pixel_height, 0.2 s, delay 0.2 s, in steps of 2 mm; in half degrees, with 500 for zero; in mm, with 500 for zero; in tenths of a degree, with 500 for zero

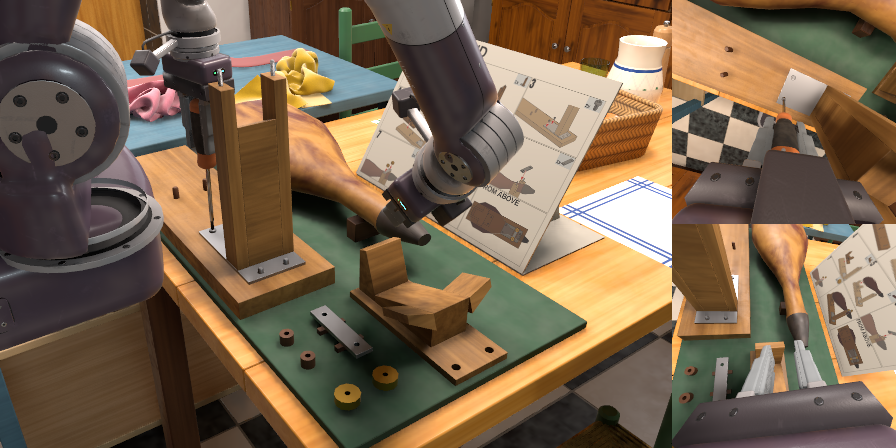R 85 387 725, -20 67 71, 78 -33 53, 30. L -187 357 867, 0 100 0, 73 0 -69, 30. Base. Camera 1310, 0 50 87, 100 1 0

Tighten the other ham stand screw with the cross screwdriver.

R406204461 L204141475500499500470 B500500500
